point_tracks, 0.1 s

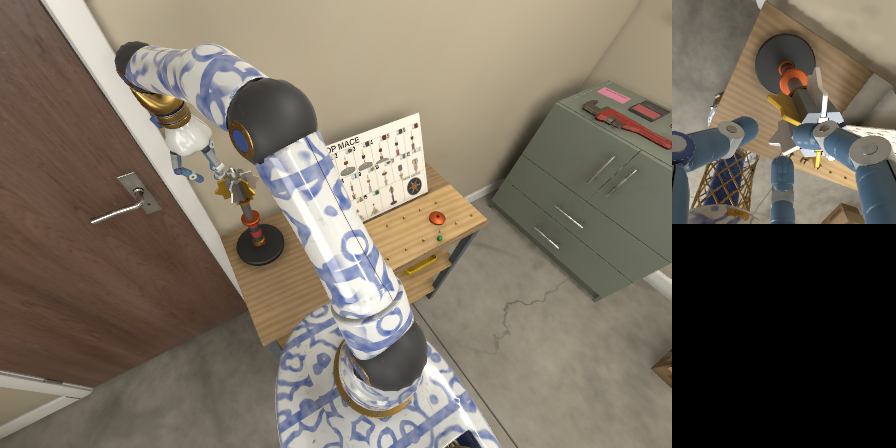R -293 -123 694, 9 53 84, 87 -45 19, 27, tips 0 -30 147, 15 8 146, -16 8 146. Base. Head -29 54. Camera 867, 0 -58 -81
0: (183.9, 130.3, 0.593)
1: (200.9, 174.9, 0.690)
2: (220.0, 166.6, 0.699)
3: (0.000, -0.030, 0.147)
4: (0.015, 0.008, 0.146)
5: (-0.016, 0.008, 0.146)
base: (0.000, 0.000, 0.000)
head: (-0.499, 0.948)

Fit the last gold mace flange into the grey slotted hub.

0: (205.2, 118.1, 0.587)
1: (216.9, 166.7, 0.680)
2: (238.1, 155.5, 0.696)
3: (0.000, -0.027, 0.147)
4: (0.021, 0.012, 0.147)
5: (-0.021, 0.012, 0.146)
head: (-0.498, 0.946)
